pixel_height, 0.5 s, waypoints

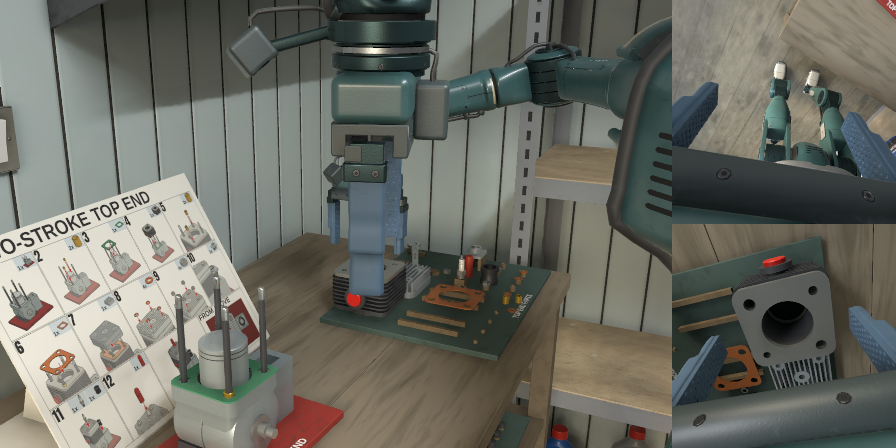R 51 376 1130, 0 100 0, -89 0 46, 109. L 29 157 465, 0 100 0, 17 0 99, 110. Base. Camera 516, 0 29 96, 100 0 0

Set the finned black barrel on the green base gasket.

R369253111500500500500 L376244359 B500500500
